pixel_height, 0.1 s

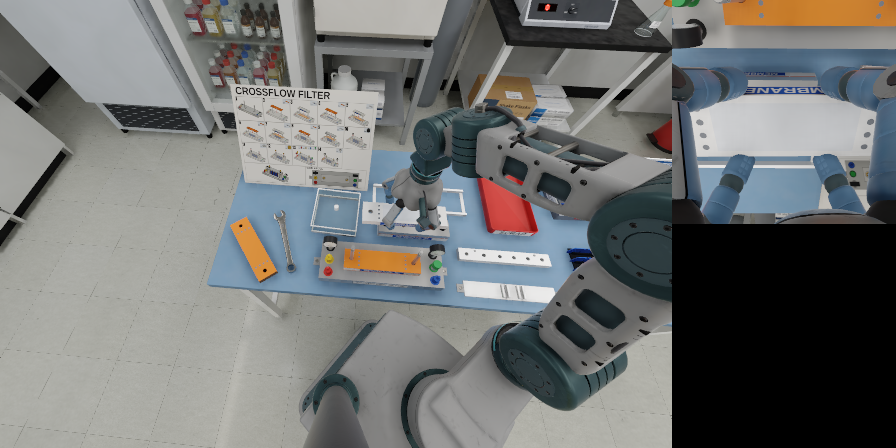R 174 577 334, 0 100 1, -65 -1 76, 80, tips 0 -49 157, 49 0 157, 0 50 157, -50 0 157. Base. Head 43 62. Camera 744, 0 89 46, 100 0 0

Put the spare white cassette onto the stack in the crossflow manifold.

R395230168499500500485t500510498i484500497m500483497r517500497 B500500500
